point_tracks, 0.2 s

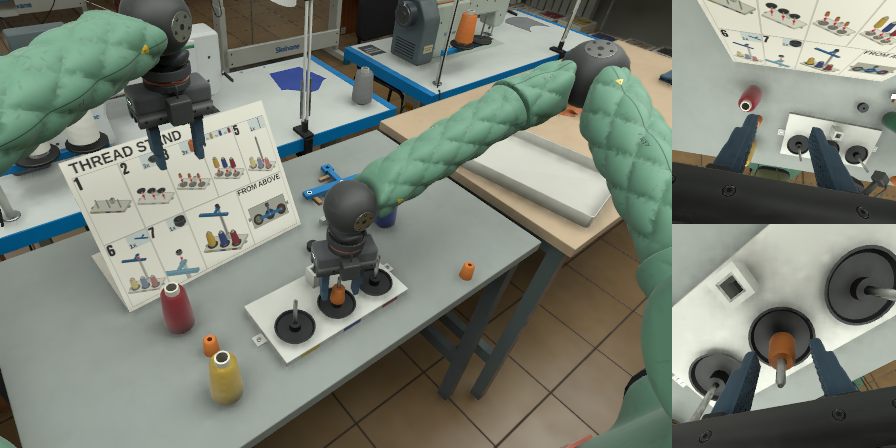R 7 127 881, -8 74 66, 96 -13 26, 52. L -249 -110 731, -8 74 66, 80 -35 48, 52. Base. Camera 745, 8 -74 -67
0: (344.3, 244.6, 0.802)
1: (320.7, 292.1, 0.872)
2: (356.1, 285.8, 0.891)
10: (166.6, 83.3, 0.651)
11: (200.3, 148.4, 0.748)
12: (156.9, 160.7, 0.713)
base: (0.000, 0.000, 0.000)

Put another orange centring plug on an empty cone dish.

0: (352.8, 232.7, 0.771)
1: (327.8, 283.5, 0.841)
2: (364.0, 276.2, 0.861)
10: (171.2, 112.0, 0.657)
11: (204.1, 172.8, 0.754)
12: (161.2, 186.3, 0.719)
